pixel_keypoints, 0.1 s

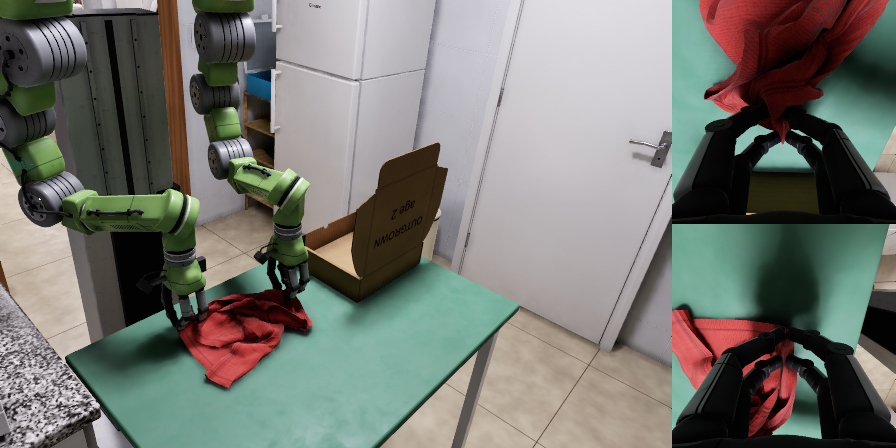R -316 202 1053, -6 88 47, -73 -36 58, 0, tips 18 -5 147, 18 11 147, -18 8 147, -18 -9 147. L -114 154 1156, -6 88 47, -73 -36 58, 2, tips 19 1 146, 18 -18 146, -18 -9 147, -18 8 148. Base. Camera 747, 7 -87 -48

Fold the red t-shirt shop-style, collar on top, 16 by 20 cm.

R345564491353640490348634491t500519490i500475487m500474486r500526486 L450522493448587491452591494t500484490i500524489m500527485r500473484
